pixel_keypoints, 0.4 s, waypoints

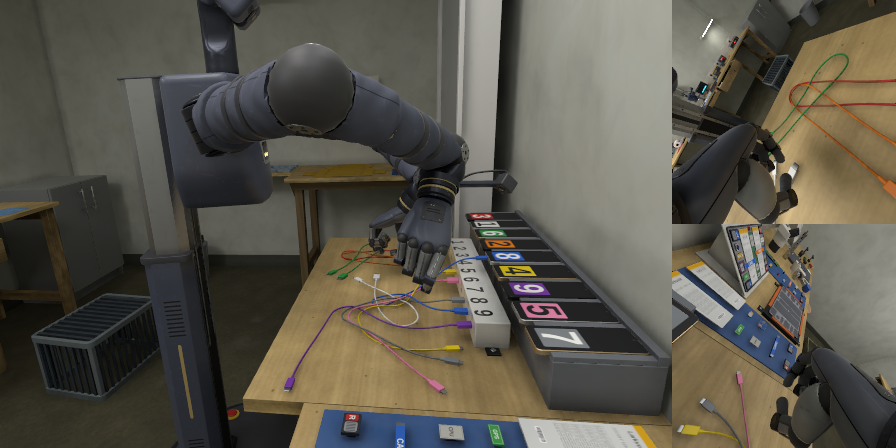R 139 100 660, -13 94 32, -28 28 -92, 6, tips 17 32 106, 18 62 108, 6 44 74, -10 40 66, -21 39 59. L 127 82 1068, -6 99 12, 81 12 -58, 7, tips 17 -31 106, 18 -63 108, 7 -44 74, -10 -40 66, -22 -39 60. Base. Camera 432, -5 -96 -28

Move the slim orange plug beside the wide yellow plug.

R604486500588590497587598503t500499500i500500500m500500499r500501499l500500499 L568472510564543512557538525t500501500i500499500m500500500r500499499l500500500 B500500500
